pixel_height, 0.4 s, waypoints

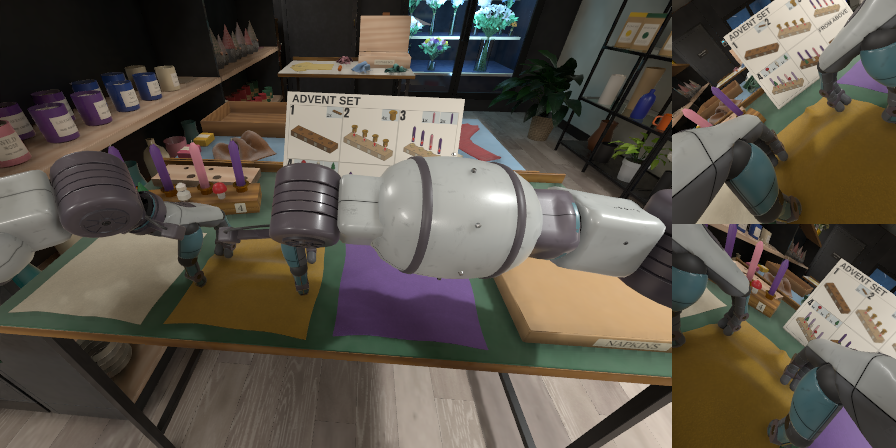R -63 416 404, 0 100 0, -6 0 100, 58, tips 22 18 153, 30 97 155, 6 96 154. L -244 415 425, 0 100 1, -28 1 -96, 61, tips 22 -16 154, 30 -96 155, 6 -97 155. Base. Head 4 37. Camera 445, 0 60 80, 100 0 0

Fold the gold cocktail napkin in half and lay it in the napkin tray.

R303270027501499500490t500506500i500494500m500496500 L213263026500501500491t500494500i500502500m500503500 B500500500 E500500
